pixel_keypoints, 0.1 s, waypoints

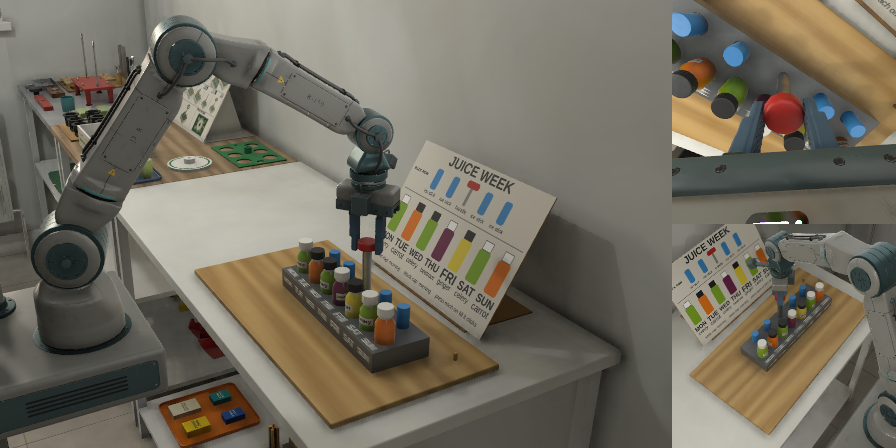R 59 40 1402, 0 92 38, 91 16 -38, 37. Base. Camera 1576, 1 -92 -38

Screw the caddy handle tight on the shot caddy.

R531439499524521507537536492 B500500500
